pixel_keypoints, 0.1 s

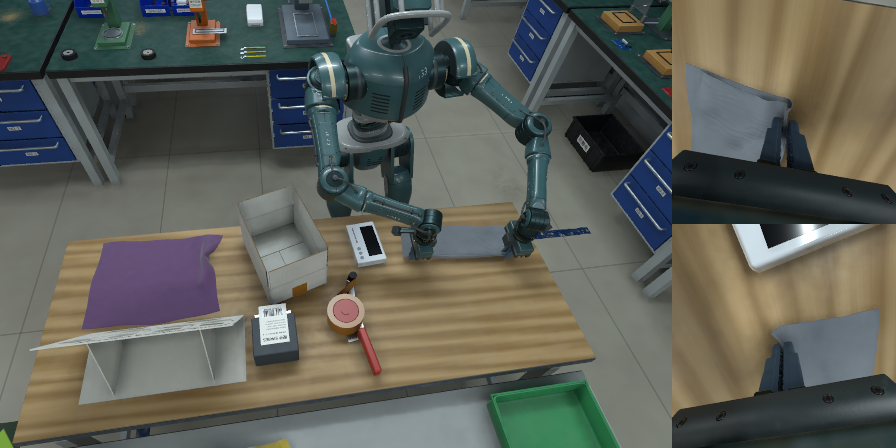R 253 102 1389, -9 52 85, -11 -85 51, 2. L 568 97 1415, -6 53 85, 8 85 -52, 8. Base. Camera 1167, 5 -61 -79

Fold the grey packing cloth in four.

R585518500577555494574535505 L684516499670552495666533503 B500500500
